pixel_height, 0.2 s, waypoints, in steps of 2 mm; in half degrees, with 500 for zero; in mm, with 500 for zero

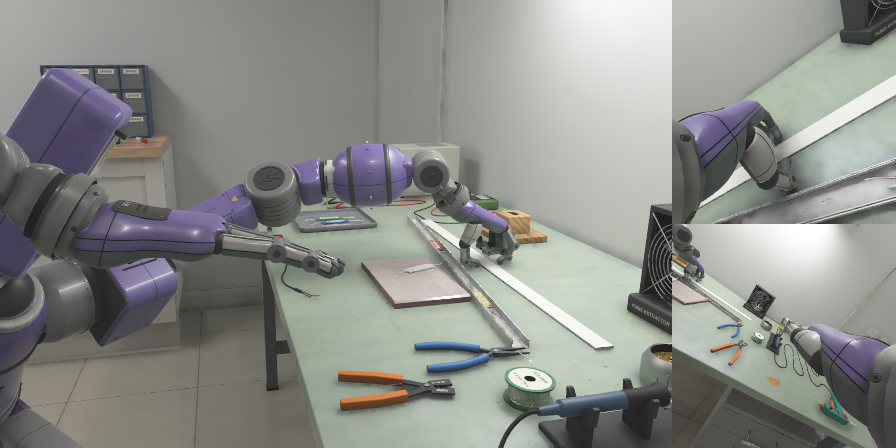R -93 202 434, 37 93 7, 91 -37 15, 26, tips 55 104 74, 26 140 101, 5 150 106, -18 144 97. L 288 354 1016, 7 100 -4, -98 6 -19, 19, tips 16 -23 107, 17 -71 108, 7 -43 74, -10 -40 66. Camera 1111, 0 25 97, 100 1 0

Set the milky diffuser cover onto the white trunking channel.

R227326454500500500501t500500500i500503497m500500500r500500500 L487267378500500500497t501497500i501503500m500500500r500500500
